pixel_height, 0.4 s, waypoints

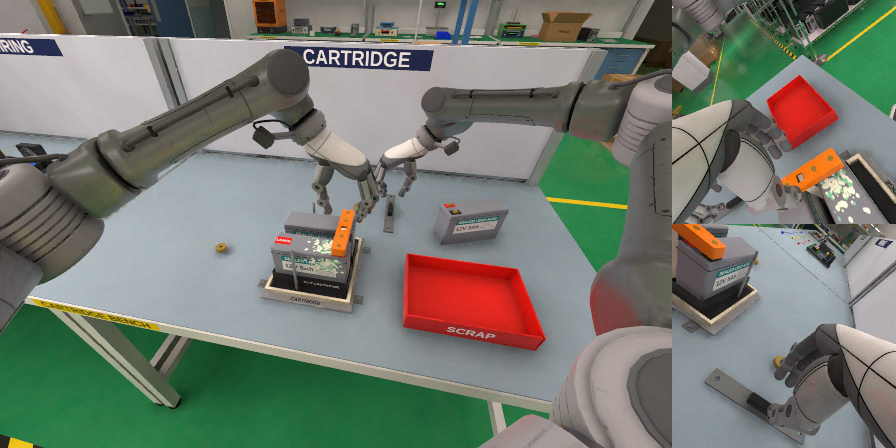R 153 410 639, 0 100 0, -99 0 17, 30, tips 15 27 134, 25 74 136, 6 73 135, -11 74 131. L 14 313 422, 0 100 0, -98 0 20, 44, tips 14 -21 134, 25 -81 135, 6 -81 136, -12 -81 131. Base. Head -24 39. Camera 484, 0 63 77, 100 0 0

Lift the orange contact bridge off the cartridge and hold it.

R392189080500500500501t500500500i500500500m500501500 L343209171500500500501t500500500 B500500500 E501500
